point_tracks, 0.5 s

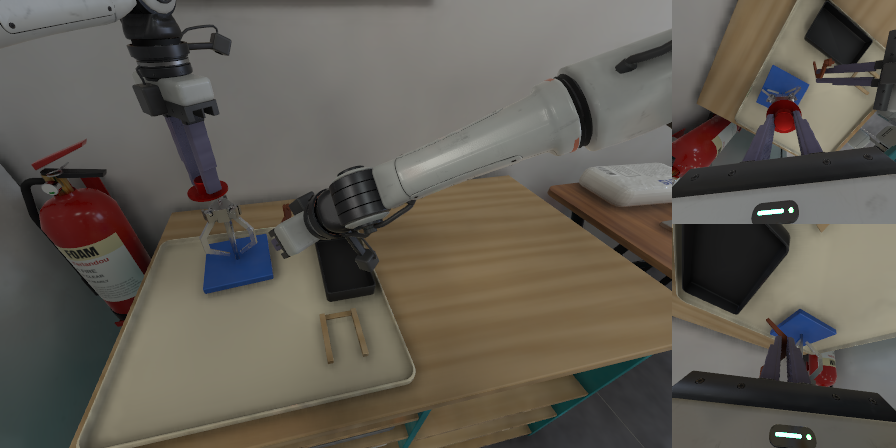R -105 33 539, -52 25 82, -70 44 -57, 10. L -228 -75 479, 1 78 62, 79 38 -48, 35. Base. Camera 471, 0 -78 -63
0: (308.2, 225.4, 0.441)
1: (287.6, 236.5, 0.548)
2: (275.2, 243.8, 0.531)
10: (179.2, 108.0, 0.404)
11: (213.1, 184.9, 0.466)
12: (195.3, 175.3, 0.492)
base: (0.000, 0.000, 0.000)

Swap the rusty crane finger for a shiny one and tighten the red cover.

0: (308.2, 225.4, 0.441)
1: (285.5, 237.6, 0.545)
2: (277.2, 242.5, 0.533)
10: (191.9, 118.6, 0.425)
11: (221.8, 189.4, 0.490)
12: (206.2, 182.1, 0.510)
